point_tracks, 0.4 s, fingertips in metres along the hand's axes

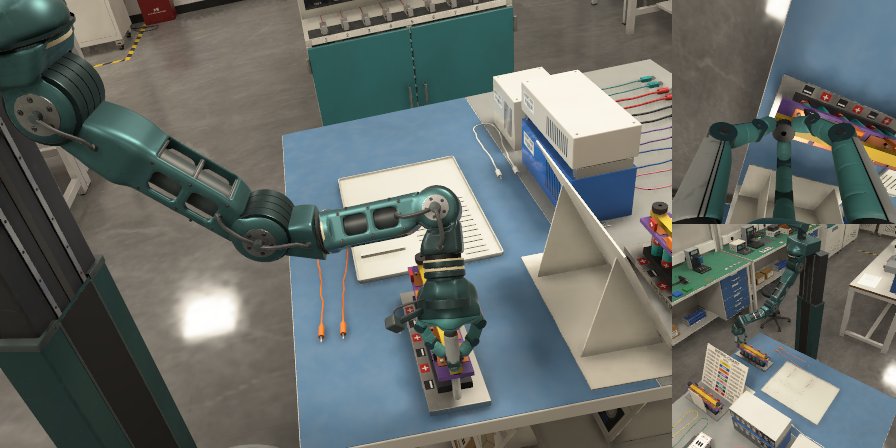R 185 206 989, 18 80 57, 7 -59 81, 22, tips 0 -19 152, 17 10 152, -17 10 152. Base. Camera 880, -18 -80 -57
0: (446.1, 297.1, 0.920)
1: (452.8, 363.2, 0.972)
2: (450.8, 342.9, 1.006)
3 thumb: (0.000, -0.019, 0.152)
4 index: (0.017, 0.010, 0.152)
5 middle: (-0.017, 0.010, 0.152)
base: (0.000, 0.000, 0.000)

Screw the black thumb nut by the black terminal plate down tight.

0: (446.7, 297.3, 0.919)
1: (445.1, 361.2, 0.977)
2: (459.2, 344.6, 0.999)
3 thumb: (0.000, -0.020, 0.152)
4 index: (0.018, 0.010, 0.152)
5 middle: (-0.018, 0.010, 0.152)
